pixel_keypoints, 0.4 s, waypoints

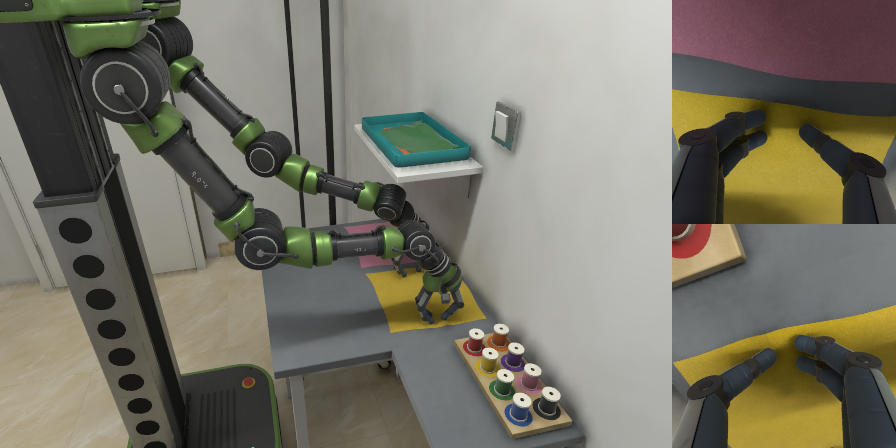R 254 229 1119, 3 87 49, -100 2 1, 17, tips 0 -16 143, 12 19 145, -12 19 144. L 215 129 1292, 2 87 50, 98 -13 17, 32, tips 0 24 145, 12 -26 147, -12 -24 147. Base. Camera 777, -3 -87 -50

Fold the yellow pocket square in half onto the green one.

R604577500610635500591636500t500495503i500503502m500502502 L576513501579565500568567502t500490497i500510498m500508498 B500500500
